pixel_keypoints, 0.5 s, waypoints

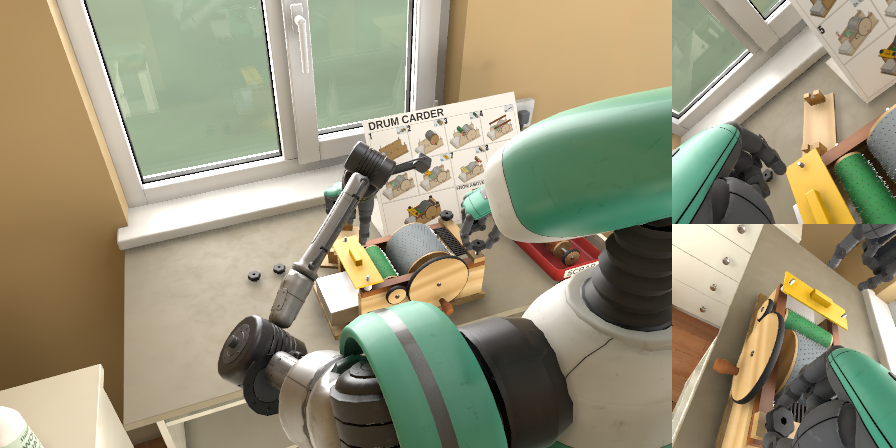R 287 40 1034, 6 80 60, -100 9 -1, 11, tips 15 30 124, 15 67 125, 6 45 63, -11 43 56, -22 42 51. L 39 8 1001, 3 82 58, 32 54 -78, 35, tips 15 -12 124, 15 -81 125, 7 -43 74, -10 -41 66, -21 -39 60. Base. Camera 1655, -5 -80 -59

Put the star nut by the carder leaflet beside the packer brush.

R648456501646529501637530501t501510497i502489497m500500500r500500500l500500500 L519424500525517498514492502t500500500i500500500m500500500r500500499l500500500 B500500500
